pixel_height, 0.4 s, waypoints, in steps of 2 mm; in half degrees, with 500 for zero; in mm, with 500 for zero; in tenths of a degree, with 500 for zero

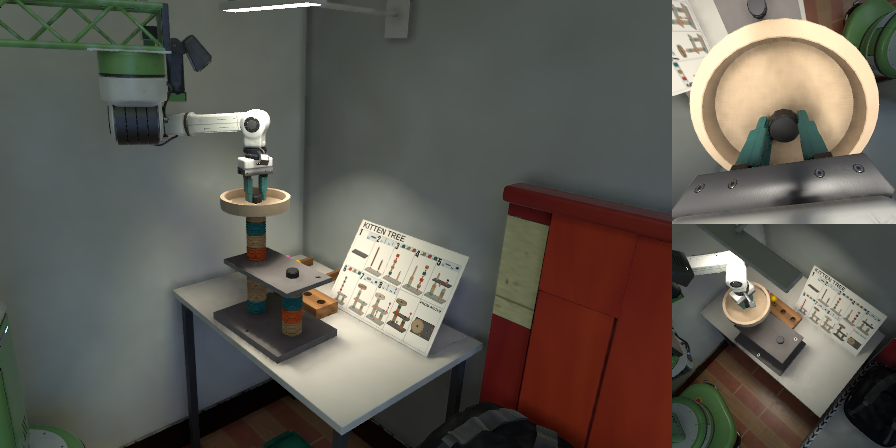R -231 405 1474, 0 100 0, -80 0 -60, 37. Base. Camera 1541, 1 31 95, 100 -4 0

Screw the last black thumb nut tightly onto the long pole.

R255198565500500500492 B500500500
